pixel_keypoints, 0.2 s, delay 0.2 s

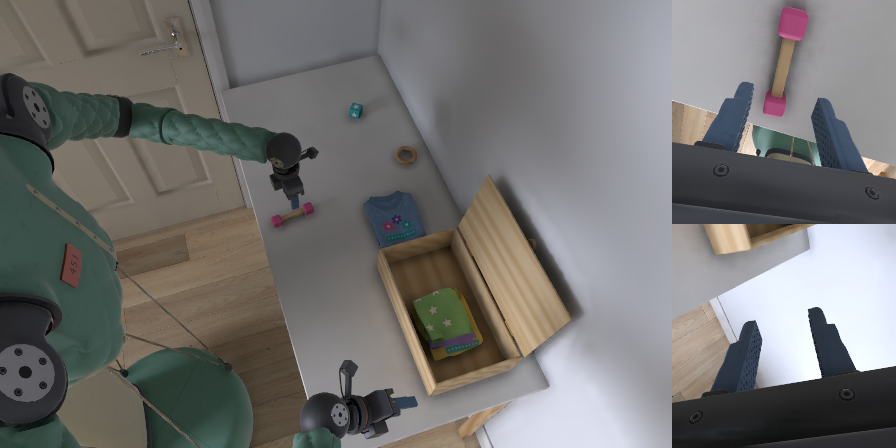R 133 367 1092, 74 12 67, 61 -55 -57, 40. L -126 -75 1514, 1 50 86, 42 78 -46, 50. Base. Camera 2155, -1 -51 -86

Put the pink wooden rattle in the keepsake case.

R523780500 L450423503459475503449446503 B500500500
